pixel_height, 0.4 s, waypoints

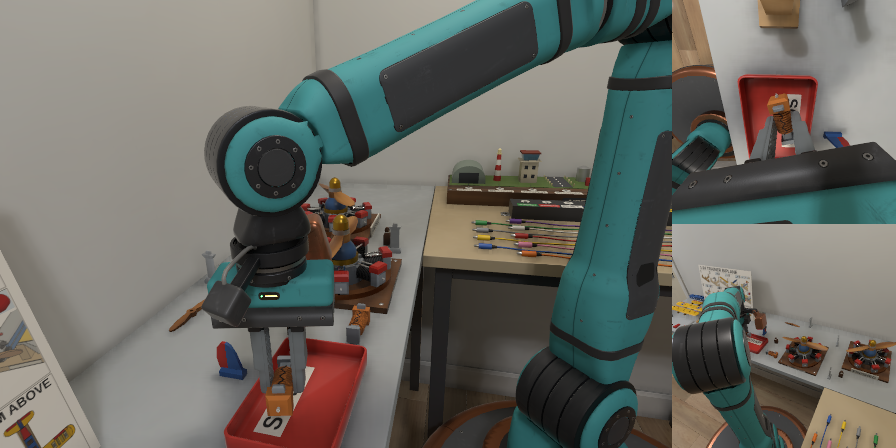R -64 283 349, 1 100 0, -100 1 2, 21. Camera 341, -1 32 95, 100 3 0

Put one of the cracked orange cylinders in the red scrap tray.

R284383048500500500479
